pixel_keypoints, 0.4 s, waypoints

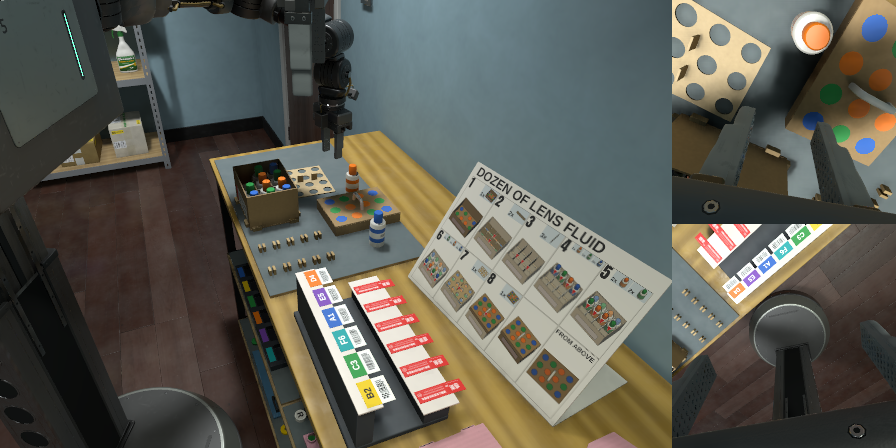R -30 -182 549, 0 82 57, -9 57 -82, 110. L -11 -198 1268, -1 82 57, 59 46 -66, 44. Base. Camera 730, 1 -82 -58

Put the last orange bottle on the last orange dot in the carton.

R471113501480242501465293501 L517330526523399525509386524 B500500500
